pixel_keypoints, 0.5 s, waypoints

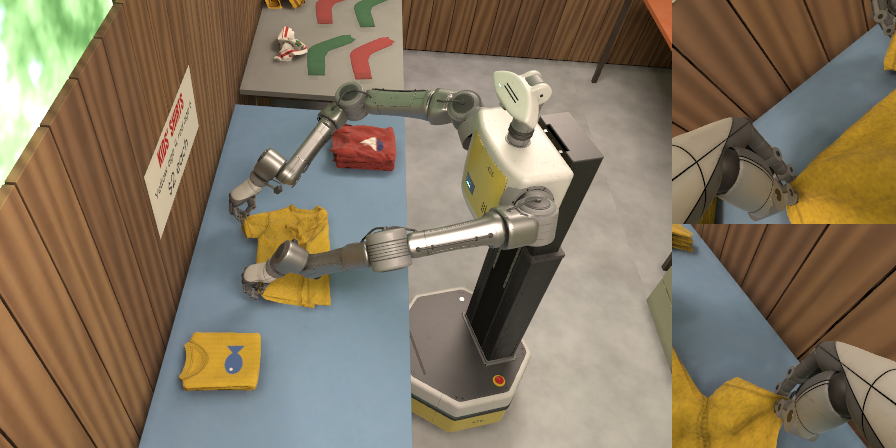R -312 -24 2073, -4 67 74, -93 25 -27, 0, tips 20 56 129, 27 62 136, 4 58 135, -12 53 131. L -241 205 1885, -4 67 74, 99 11 -5, 0, tips 17 -42 134, 26 -56 136, 6 -53 135, -12 -51 131. Base. Camera 1590, 4 -67 -74

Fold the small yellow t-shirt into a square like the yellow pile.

R406451500t503528481i493471486m501488493r500500500 L419561500424597500418596500t507454472i492529485m500513492r500500500 B500500500
